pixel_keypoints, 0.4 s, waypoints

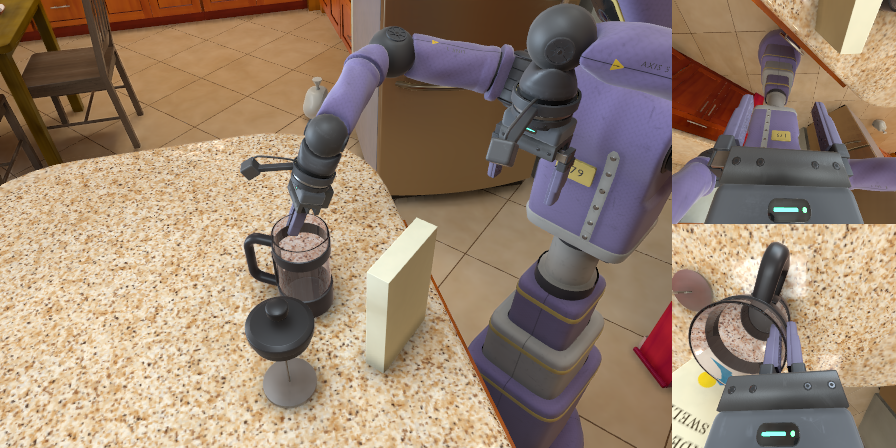R -72 3 869, -33 76 56, -28 -64 71, 6. L 230 -54 632, 4 73 68, -69 -48 55, 68. Camera 736, -3 -73 -68

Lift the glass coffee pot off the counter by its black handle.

R495382550481482536474474527 L708301501654411500718457500
